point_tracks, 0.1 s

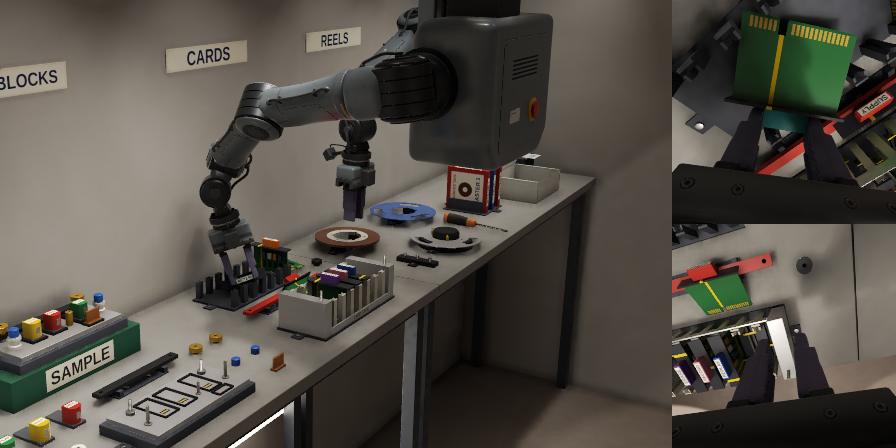R 42 -23 2192, -4 96 28, 56 -21 80, 24. L -215 119 2137, 27 93 23, 94 -31 14, 43. Base. Camera 1626, 1 -96 -28
0: (354.9, 163.9, 2.159)
1: (347.5, 215.2, 2.175)
2: (357.5, 211.5, 2.210)
10: (226.5, 226.0, 2.109)
11: (255.2, 270.0, 2.141)
12: (229.2, 278.7, 2.133)
base: (0.000, 0.000, 0.000)

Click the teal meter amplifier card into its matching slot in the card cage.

0: (355.2, 160.3, 2.148)
1: (342.1, 210.8, 2.163)
2: (354.5, 209.0, 2.195)
10: (228.1, 219.2, 2.103)
11: (255.0, 264.0, 2.135)
12: (233.1, 271.5, 2.127)
